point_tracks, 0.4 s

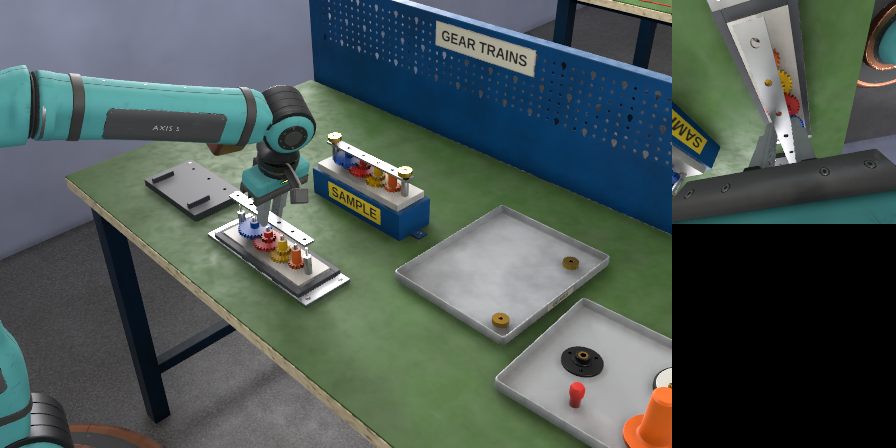R -118 -16 1342, -16 66 73, -75 40 -53, 21. Camera 834, -5 -83 -56
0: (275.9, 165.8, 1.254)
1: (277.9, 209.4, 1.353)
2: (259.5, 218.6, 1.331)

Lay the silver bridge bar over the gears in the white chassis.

0: (277.7, 170.4, 1.257)
1: (275.2, 216.1, 1.350)
2: (266.1, 220.6, 1.339)
